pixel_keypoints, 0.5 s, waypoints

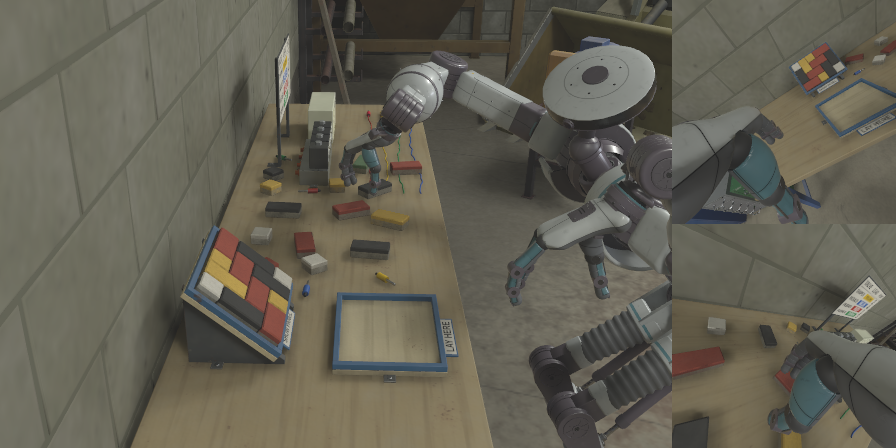R 67 -107 2015, 0 90 43, -68 -31 66, 67, tips 22 15 153, 30 102 155, 6 102 155. L 361 107 1228, 0 90 43, 100 0 1, 119, tips 21 14 152, 30 -130 154, 6 -130 154. Base. Camera 914, 0 -90 -43

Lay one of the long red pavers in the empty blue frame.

R513393566519459564507444565t500499500i500500500m500500500 L730497500 B500500500
